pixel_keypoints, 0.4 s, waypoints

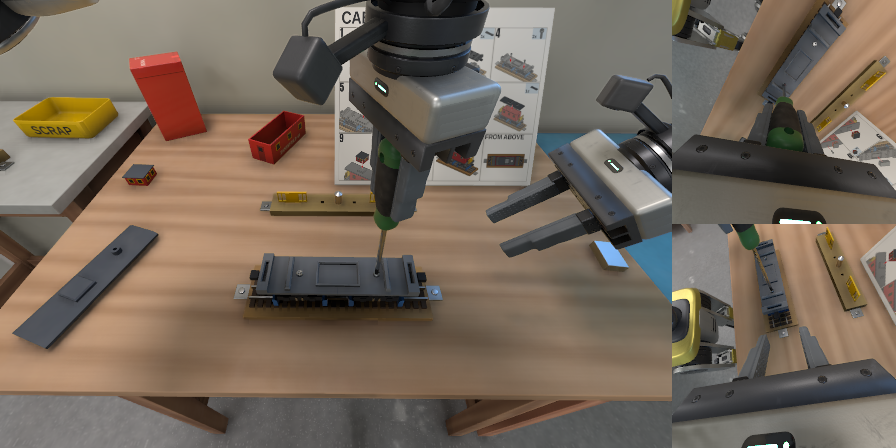R 201 6 337, -71 45 54, 5 -74 67, 43. L 55 -29 279, 2 66 75, -38 -69 62, 32. Base. Head 0 48. Camera 386, 0 -67 -74

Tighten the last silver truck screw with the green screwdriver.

R796422502 L582238478543429472568467497 B500500500 E498496
